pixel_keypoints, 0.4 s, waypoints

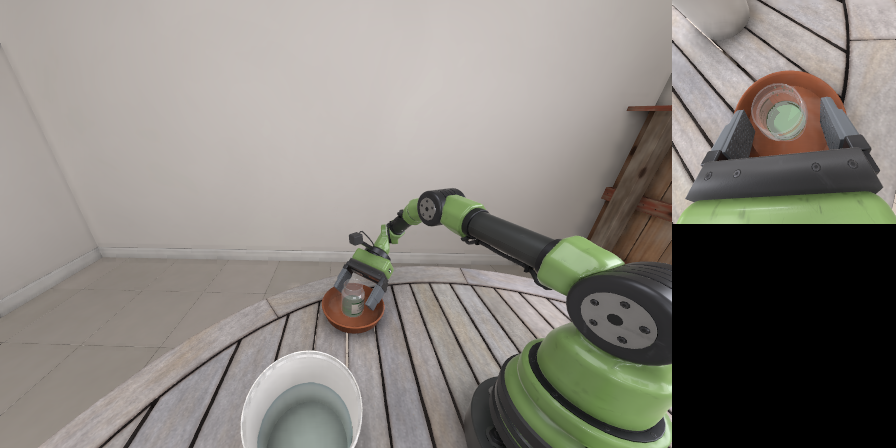R 45 166 570, -53 78 -32, -76 -27 59, 82. Camera 1180, 0 -91 -42

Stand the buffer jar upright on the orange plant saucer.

R551489479549565504514542504
